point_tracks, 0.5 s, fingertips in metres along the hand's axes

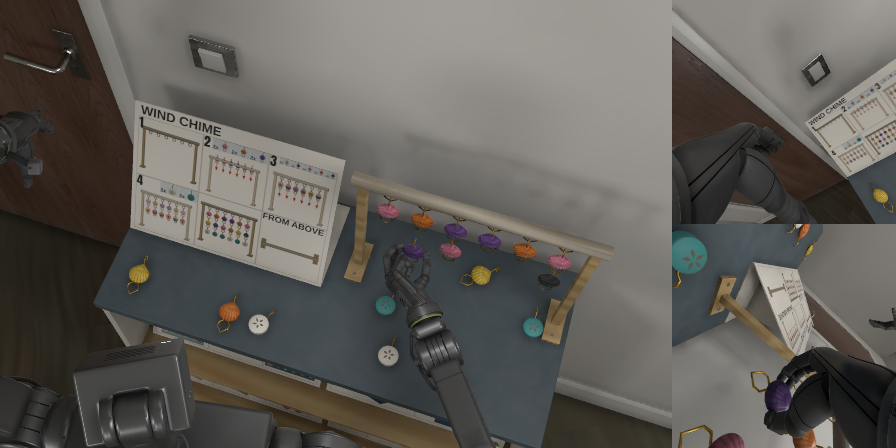R 141 54 1653, 31 -84 45, -95 -28 13, 34, tips 13 16 104, 20 63 105, 5 63 106, -8 35 47, -18 35 43. L -468 -109 1413, 0 45 89, -15 88 -44, 81, tips 13 10 103, 18 -89 104, 3 -90 105, -11 -90 102, -24 -88 86. Base. Camera 2455, 0 -44 -90
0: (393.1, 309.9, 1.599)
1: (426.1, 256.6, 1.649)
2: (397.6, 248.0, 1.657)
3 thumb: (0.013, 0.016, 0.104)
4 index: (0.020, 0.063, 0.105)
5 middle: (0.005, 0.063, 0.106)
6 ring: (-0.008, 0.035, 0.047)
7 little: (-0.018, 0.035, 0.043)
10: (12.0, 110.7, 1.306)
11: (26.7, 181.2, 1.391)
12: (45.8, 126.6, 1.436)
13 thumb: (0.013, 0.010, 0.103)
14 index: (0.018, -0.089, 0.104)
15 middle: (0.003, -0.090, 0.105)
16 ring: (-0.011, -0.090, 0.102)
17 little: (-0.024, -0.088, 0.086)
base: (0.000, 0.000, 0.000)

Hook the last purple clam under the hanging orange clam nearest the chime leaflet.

0: (394.2, 307.9, 1.604)
1: (423.3, 252.9, 1.653)
2: (402.6, 246.7, 1.658)
3 thumb: (0.013, 0.031, 0.101)
4 index: (0.019, 0.056, 0.104)
5 middle: (0.005, 0.055, 0.103)
10: (11.8, 110.9, 1.306)
11: (26.5, 181.4, 1.391)
12: (45.6, 126.8, 1.435)
